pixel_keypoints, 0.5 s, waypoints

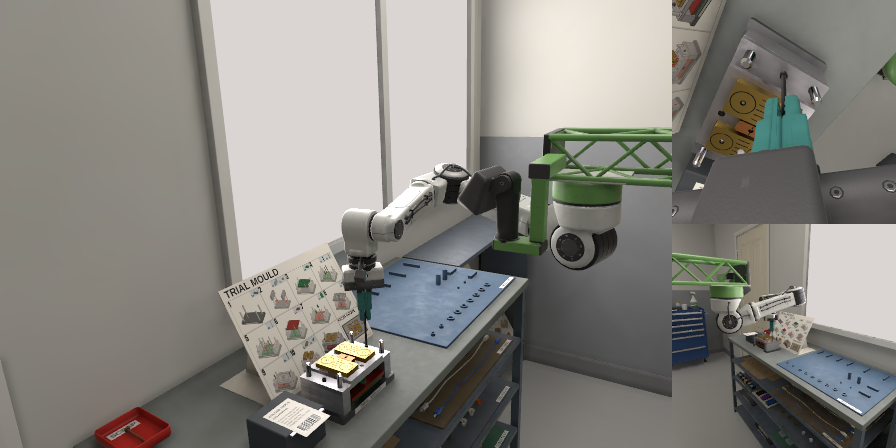R 70 218 1266, 6 96 27, 99 -8 7, 4. Base. Camera 717, -6 -96 -26

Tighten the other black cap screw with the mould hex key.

R525564500524633503530633498
